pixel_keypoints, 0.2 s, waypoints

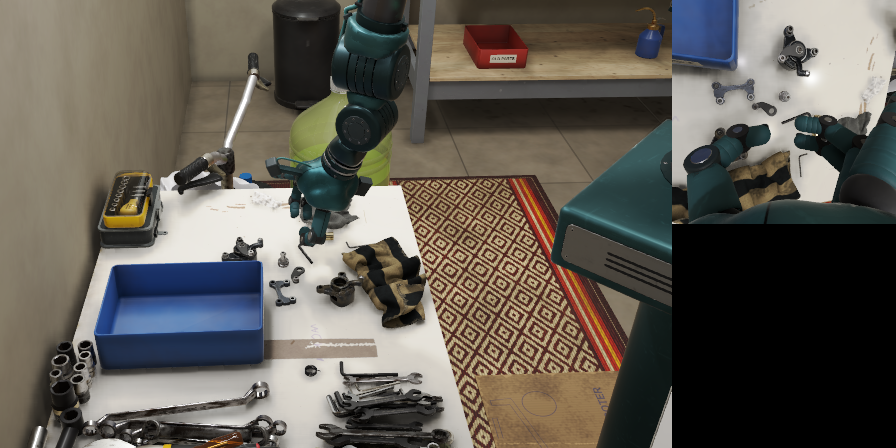R -59 2 1302, -42 62 66, -16 -77 62, 23, tips 0 -23 127, 35 102 130, 12 18 129, -12 18 129, -35 102 130. Camera 824, 2 -83 -55

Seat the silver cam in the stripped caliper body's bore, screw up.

R476430514460524511455493515t500499501i500500499m500503501r500503501l500500499
